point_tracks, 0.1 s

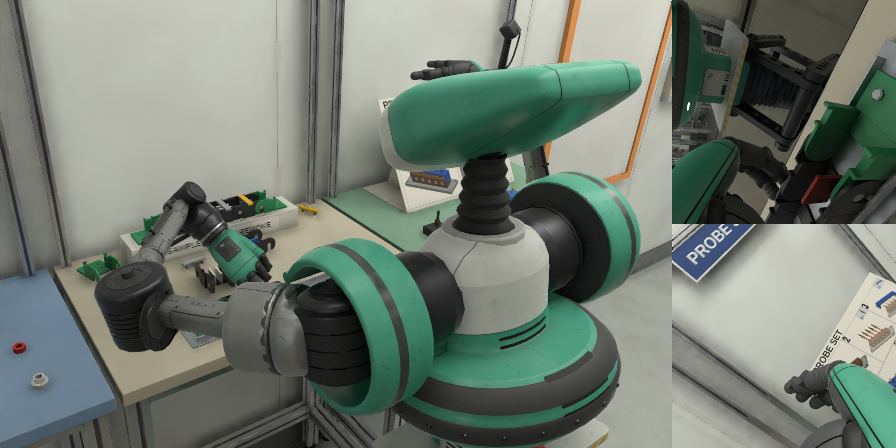R 175 -299 1185, -92 -12 38, 39 -36 85, 96, tips 15 -12 123, 21 106 124, 4 106 125, -13 107 122, -28 104 102. L -145 134 1149, 42 62 66, -57 -39 73, 49, tips 15 -14 124, 24 -78 125, 6 -78 126, -10 -43 56, -22 -41 51. Base. Camera 1562, 4 -89 -45
0: (486.2, 72.1, 1.140)
1: (415.9, 74.8, 1.136)
2: (431.8, 66.4, 1.234)
3: (0.015, -0.012, 0.123)
4: (0.021, 0.106, 0.124)
5: (0.004, 0.106, 0.125)
6: (-0.013, 0.107, 0.122)
7: (-0.028, 0.104, 0.102)
10: (224.6, 256.2, 1.070)
11: (250.2, 284.8, 1.174)
12: (267.5, 302.1, 1.124)
13: (0.015, -0.014, 0.124)
14: (0.024, -0.078, 0.125)
15: (0.006, -0.078, 0.126)
16: (-0.010, -0.043, 0.056)
17: (-0.022, -0.041, 0.051)
base: (0.000, 0.000, 0.000)

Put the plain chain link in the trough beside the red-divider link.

0: (486.2, 72.3, 1.140)
1: (415.9, 75.0, 1.136)
2: (431.8, 66.5, 1.234)
10: (224.2, 256.5, 1.069)
11: (249.4, 284.6, 1.175)
12: (267.7, 302.8, 1.122)
13: (0.015, -0.012, 0.124)
14: (0.024, -0.081, 0.125)
15: (0.006, -0.081, 0.126)
16: (-0.010, -0.044, 0.055)
17: (-0.021, -0.041, 0.051)
